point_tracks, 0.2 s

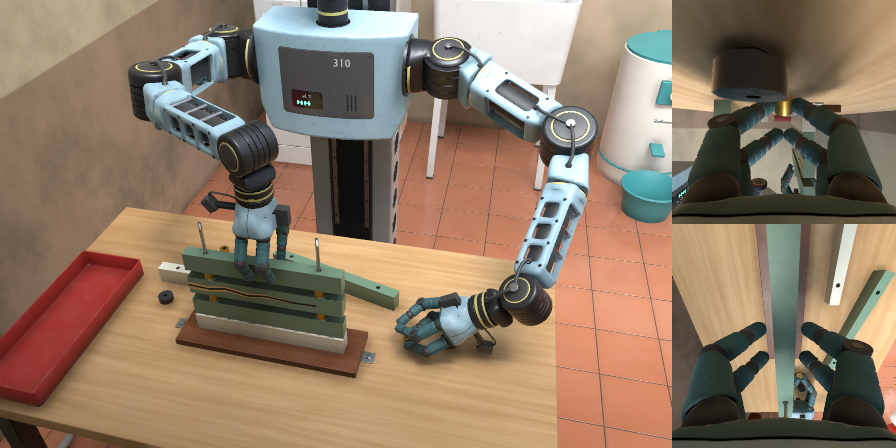R -118 67 1011, 4 80 60, 26 -59 76, 35, tips 19 -26 131, 19 26 131, -19 26 131, -19 -26 131. L 127 192 1088, -79 32 51, -26 59 -77, 13, tips 19 14 131, 19 -15 131, -19 -8 128, -19 8 128. Base. Camera 839, -4 -80 -60
0: (255.1, 204.4, 0.939)
1: (257.7, 274.5, 0.990)
2: (269.5, 253.2, 1.032)
3: (0.019, -0.026, 0.131)
4: (0.019, 0.026, 0.131)
5: (-0.019, 0.026, 0.131)
6: (-0.019, -0.026, 0.131)
10: (467.3, 314.1, 1.026)
11: (404.6, 337.6, 1.075)
12: (407.8, 324.0, 1.101)
13: (0.019, 0.014, 0.131)
14: (0.019, -0.015, 0.131)
15: (-0.019, -0.008, 0.128)
16: (-0.019, 0.008, 0.128)
base: (0.000, 0.000, 0.000)

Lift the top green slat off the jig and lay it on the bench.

0: (255.1, 204.5, 0.939)
1: (257.6, 274.7, 0.990)
2: (269.5, 253.2, 1.032)
4: (0.019, 0.027, 0.131)
5: (-0.019, 0.025, 0.131)
10: (467.1, 313.7, 1.025)
11: (404.3, 338.0, 1.073)
12: (407.8, 322.9, 1.101)
13: (0.019, 0.017, 0.131)
14: (0.019, -0.018, 0.131)
15: (-0.019, -0.012, 0.128)
16: (-0.019, 0.011, 0.128)
